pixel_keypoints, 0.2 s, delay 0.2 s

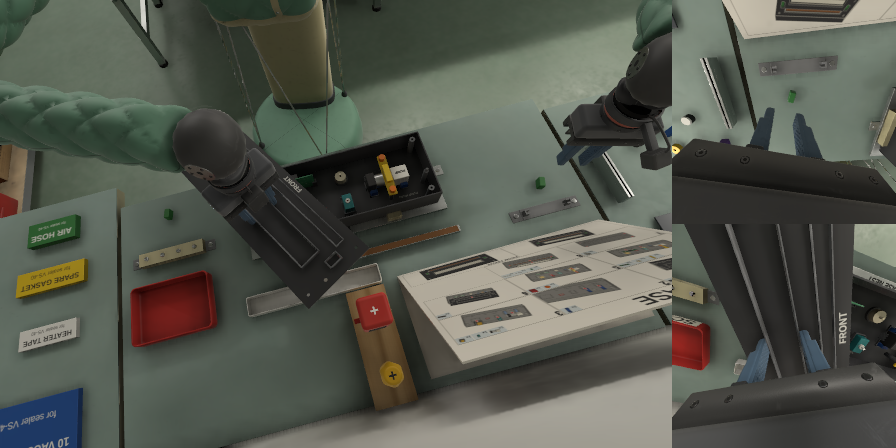R -142 -30 615, 9 34 94, 71 -68 18, 43. L 437 -122 605, 9 34 94, -99 -4 10, 28. Camera 665, -8 -34 -94

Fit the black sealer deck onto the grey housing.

R435409502448477498456439506 L783337500
